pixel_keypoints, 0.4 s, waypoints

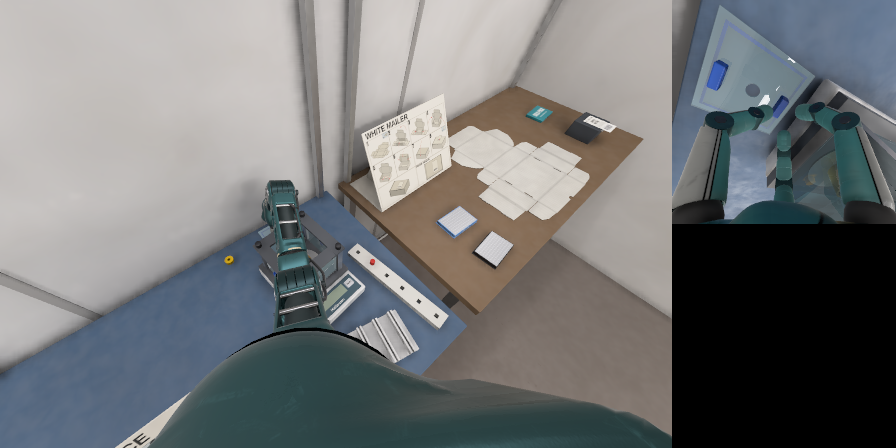R -167 39 876, 9 67 74, 67 51 -54, 32, tips 0 -24 152, 21 12 152, -21 12 152. Base. Camera 781, 0 -59 -81

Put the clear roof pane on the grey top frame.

R442485524447517518455527525i500500500m500500500 B500500500
